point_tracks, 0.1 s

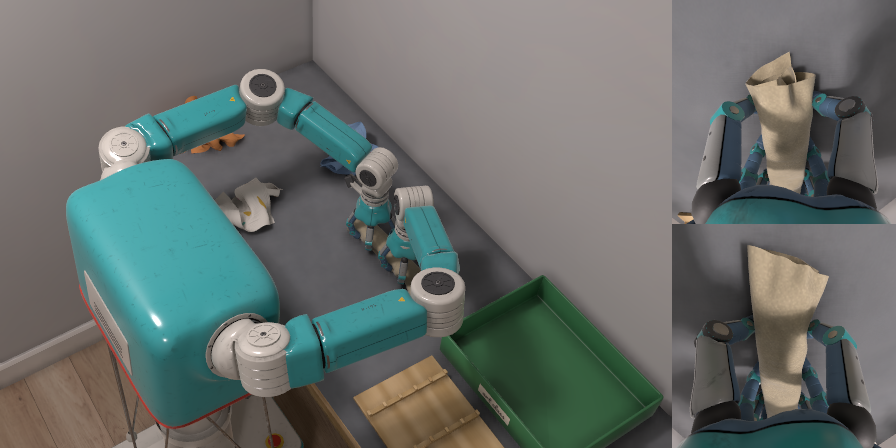R 147 98 1859, -5 65 76, -99 -14 6, 55, tips 0 -40 123, 28 0 124, 0 28 124, -36 0 123. L 79 27 1918, -3 67 75, 16 -73 66, 55, tips 0 40 123, 29 0 124, 0 -28 124, -35 0 123. Base. Camera 1484, 2 -65 -76
0: (407.6, 232.3, 1.769)
1: (418.5, 269.8, 1.857)
2: (384.7, 265.0, 1.862)
3: (0.000, -0.040, 0.123)
4: (0.028, 0.000, 0.124)
5: (0.000, 0.028, 0.124)
6: (-0.036, 0.000, 0.123)
10: (373.2, 198.6, 1.829)
11: (372.0, 222.8, 1.943)
12: (367.7, 247.5, 1.893)
13: (0.000, 0.040, 0.123)
14: (0.029, 0.000, 0.124)
15: (0.000, -0.028, 0.124)
16: (-0.035, 0.000, 0.123)
base: (0.000, 0.000, 0.000)

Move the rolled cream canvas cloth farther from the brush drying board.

0: (407.6, 233.5, 1.771)
1: (414.7, 270.9, 1.860)
2: (387.5, 266.9, 1.863)
3: (0.000, -0.028, 0.123)
4: (0.025, 0.000, 0.123)
5: (0.000, 0.024, 0.124)
6: (-0.025, 0.000, 0.123)
10: (373.1, 199.5, 1.831)
11: (371.1, 226.1, 1.941)
12: (367.6, 245.9, 1.900)
13: (0.000, 0.028, 0.123)
14: (0.025, 0.000, 0.124)
15: (0.000, -0.024, 0.124)
16: (-0.028, 0.000, 0.123)
